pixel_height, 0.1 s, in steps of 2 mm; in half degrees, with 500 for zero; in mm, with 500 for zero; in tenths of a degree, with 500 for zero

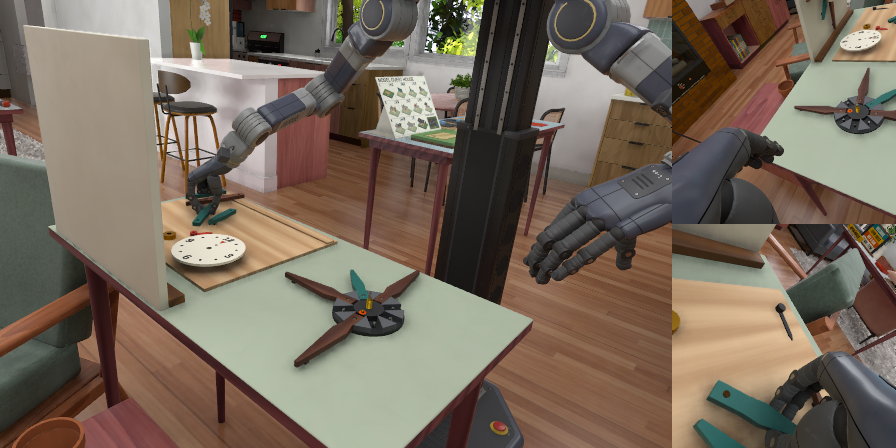R -289 411 1090, 0 100 6, -99 -1 17, 14, tips 15 31 124, 24 60 126, 6 60 125, -10 40 66, -22 39 59. L 308 233 516, -3 97 26, 99 0 13, 96, tips 15 12 123, 21 -106 124, 4 -106 125, -13 -107 122, -28 -104 102. Base. Camera 1217, 2 37 93, 100 -6 0

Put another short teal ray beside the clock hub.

R206200414500494500486t502515495i499492497m500496498r500500498l501500498 L579260492 B500500500
